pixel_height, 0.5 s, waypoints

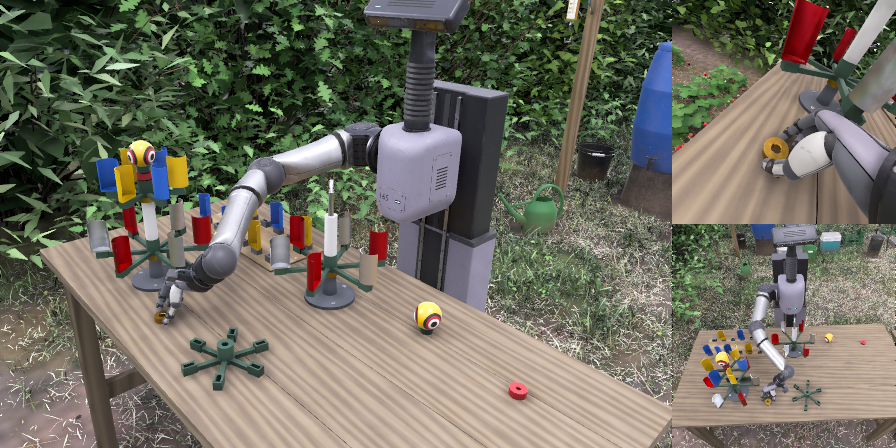R -360 673 1013, -42 87 -28, -56 -1 83, 19, tips 13 17 105, 13 60 106, 5 37 62, -8 34 56. Base. Camera 686, 1 41 91, 100 -2 0

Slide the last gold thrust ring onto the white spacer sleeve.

R168302048500482500483t501522494i503479493m500500495r500500495 B500500500
